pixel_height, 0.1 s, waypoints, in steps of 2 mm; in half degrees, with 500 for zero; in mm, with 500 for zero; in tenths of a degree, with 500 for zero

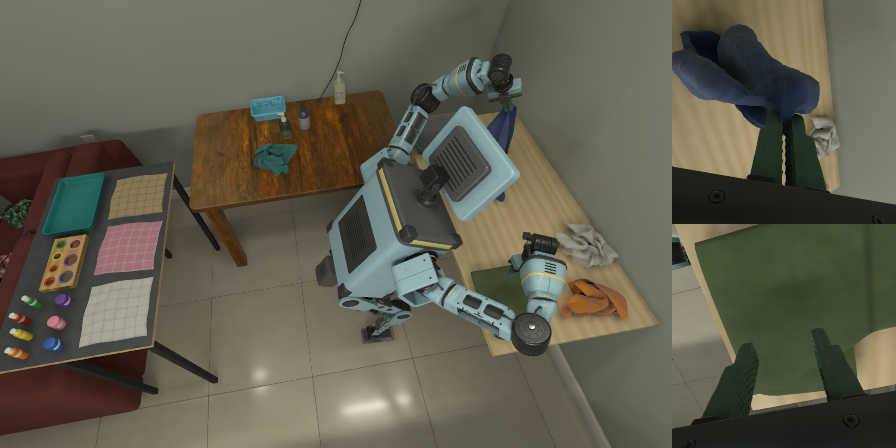R 632 1222 570, 1 100 0, 99 -1 16, 44. L 643 927 1143, 48 87 8, 85 -45 -28, 5. Base. Camera 2207, -3 83 55, 100 4 0

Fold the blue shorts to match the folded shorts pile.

R516272492500500499500 L510103658497491488495 B500500500
